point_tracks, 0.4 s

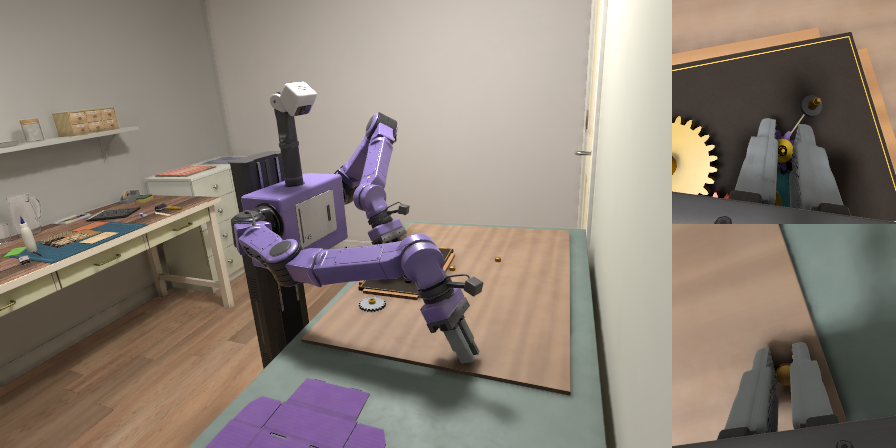R 258 251 851, 45 89 2, -58 31 -75, 16. L 186 112 1218, 43 89 -13, -76 27 -59, 16. Base. Camera 1356, -11 -95 -31
0: (439.3, 297.0, 0.848)
1: (470.1, 346.6, 0.864)
2: (463.7, 356.5, 0.837)
10: (382.5, 224.7, 1.234)
11: (397.1, 265.2, 1.207)
12: (405.7, 261.0, 1.228)
base: (0.000, 0.000, 0.000)

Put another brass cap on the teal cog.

0: (439.3, 297.2, 0.848)
1: (468.7, 348.9, 0.858)
2: (465.1, 354.5, 0.843)
10: (382.5, 225.4, 1.234)
11: (395.8, 266.6, 1.204)
12: (407.0, 261.1, 1.232)
